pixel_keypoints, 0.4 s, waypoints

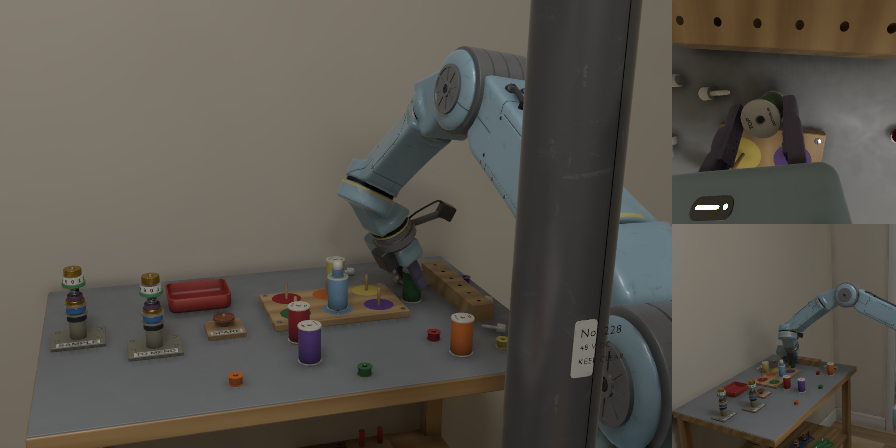R 134 92 1307, 43 76 49, 51 24 -82, 40. Base. Camera 1297, 0 -96 -28

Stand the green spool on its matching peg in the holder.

R552499501572576497590590504
